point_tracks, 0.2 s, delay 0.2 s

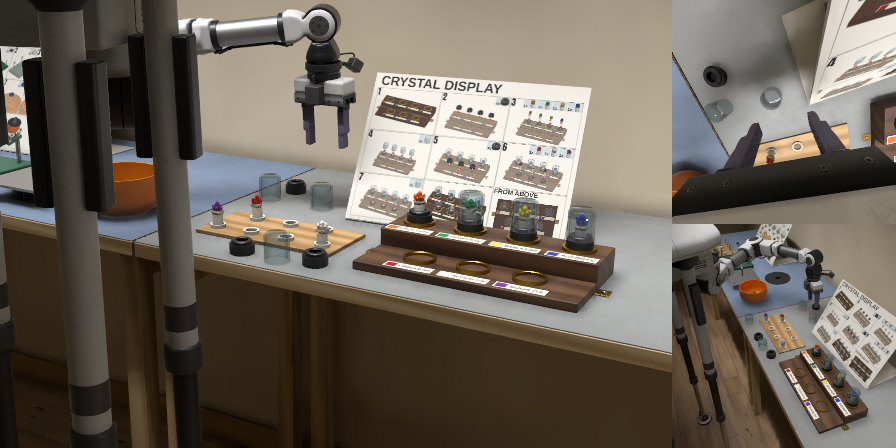R -18 -163 1916, 4 94 33, 84 15 -52, 64. Base. Camera 1355, 0 -96 -29
0: (323.1, 77.2, 1.876)
1: (307.8, 136.5, 1.938)
2: (344.2, 141.0, 1.894)
base: (0.000, 0.000, 0.000)

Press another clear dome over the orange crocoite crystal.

0: (284.4, 84.9, 1.945)
1: (268.7, 142.1, 2.004)
2: (303.8, 146.8, 1.962)
